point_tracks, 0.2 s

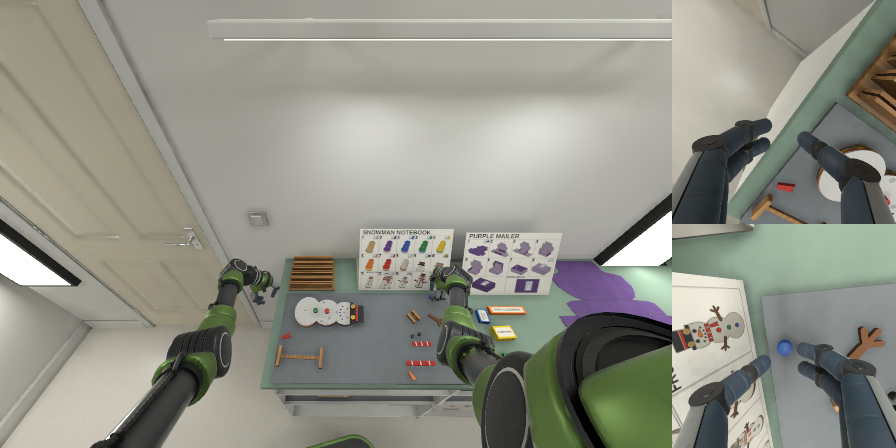R 438 309 1045, 0 73 68, 0 68 -73, 28, tips 0 -23 146, 12 22 147, -12 22 147. L -293 311 989, 0 73 68, 88 -32 35, 28, tips 0 23 145, 12 -22 147, -12 -22 146. Base. Camera 1849, 0 -73 -68
0: (440.9, 276.4, 0.963)
1: (430.9, 287.0, 1.062)
2: (434.2, 296.6, 1.027)
3: (0.000, -0.023, 0.146)
4: (0.012, 0.022, 0.147)
5: (-0.012, 0.022, 0.147)
10: (260.0, 280.2, 0.908)
11: (271.7, 293.8, 0.998)
12: (260.6, 298.6, 0.981)
13: (0.000, 0.023, 0.145)
14: (0.012, -0.022, 0.147)
15: (-0.012, -0.022, 0.146)
base: (0.000, 0.000, 0.000)

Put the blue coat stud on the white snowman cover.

0: (440.7, 276.9, 0.966)
1: (430.8, 287.5, 1.066)
2: (434.0, 297.0, 1.031)
10: (260.0, 280.2, 0.908)
11: (271.7, 293.8, 0.998)
12: (260.5, 298.7, 0.981)
14: (0.012, -0.021, 0.147)
15: (-0.012, -0.022, 0.147)
